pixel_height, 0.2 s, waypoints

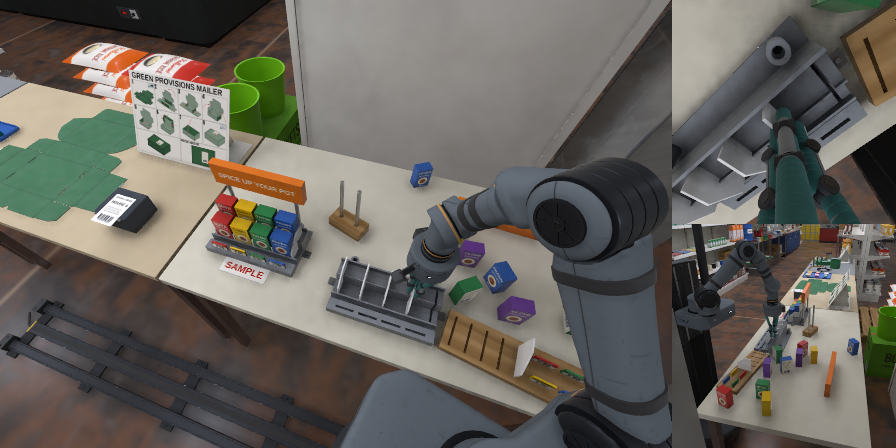R 205 730 324, -1 100 0, 95 1 -32, 9. Base. Camera 816, 0 81 59, 100 0 0

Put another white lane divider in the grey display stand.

R414289086500500500498
